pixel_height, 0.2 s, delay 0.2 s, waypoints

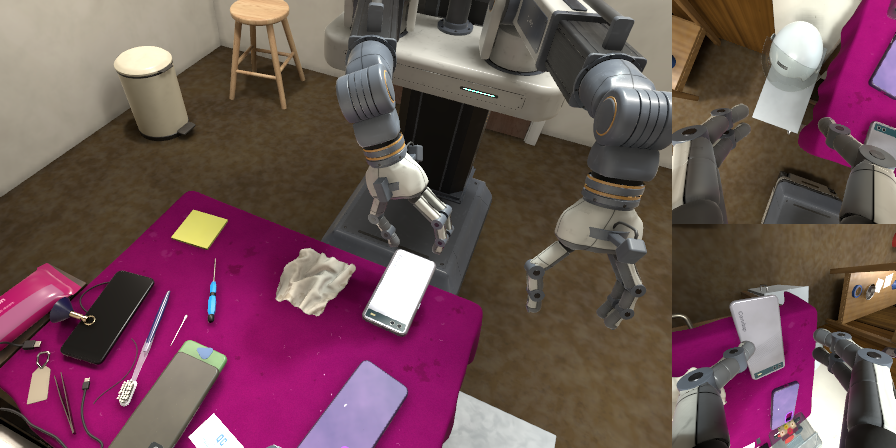R 136 533 446, 37 88 -29, 77 -47 -43, 64, tips 0 -41 146, 12 40 147, -12 40 146. L 320 496 302, -7 90 -43, -99 0 16, 76, tips 0 47 145, 12 -46 147, -12 -46 147. Camera 629, 1 75 67, 100 -2 0

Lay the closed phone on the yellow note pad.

R414252080521495527499t500500500i500500500m500500500 L570306132500500500499t500500500i500499500m500499500
